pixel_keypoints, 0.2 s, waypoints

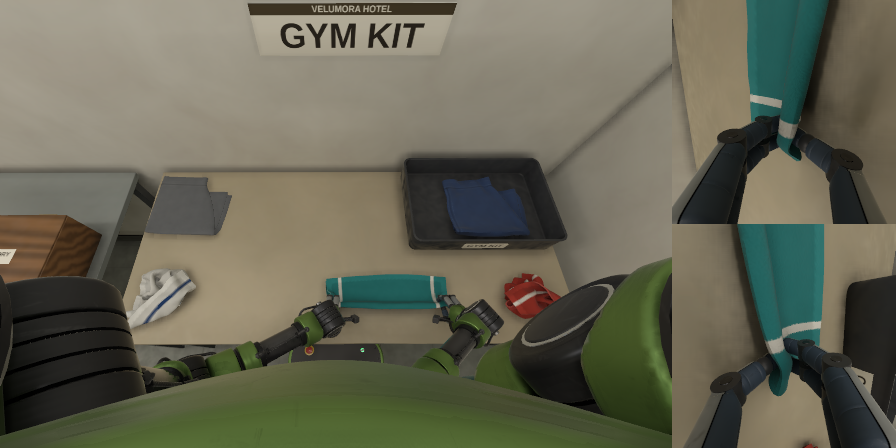R 365 267 973, -7 -21 98, 0 -98 -21, 0, tips 0 -7 145, 12 6 147, -12 6 147. L -7 267 973, 7 -22 97, 1 98 22, 0, tips 0 10 144, 12 -3 146, -12 -5 147. Base. Head 0 64. Camera 1028, 0 -44 -90

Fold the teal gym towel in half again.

R622644500605622501605610499t500521487i500483490m500485491 L494645500497620500497612500t500481489i500513492m500515491
